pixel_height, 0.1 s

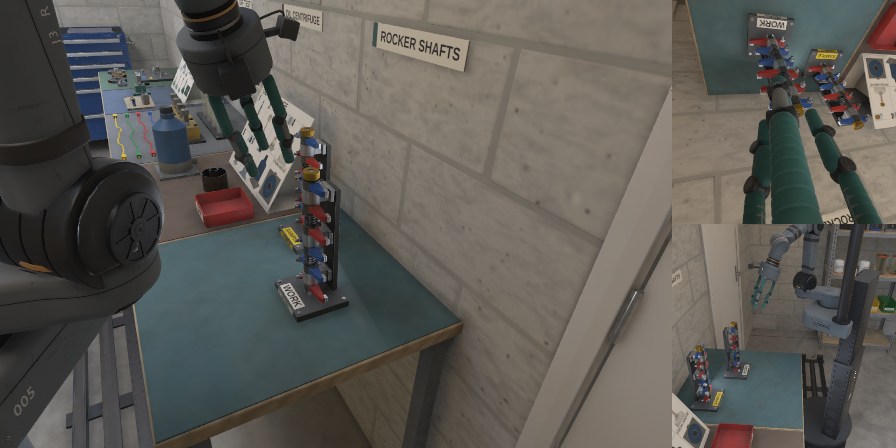R -97 238 598, 19 92 35, -97 12 22, 50. Base. Camera 608, 2 51 86, 100 -3 0

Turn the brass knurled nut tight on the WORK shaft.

done
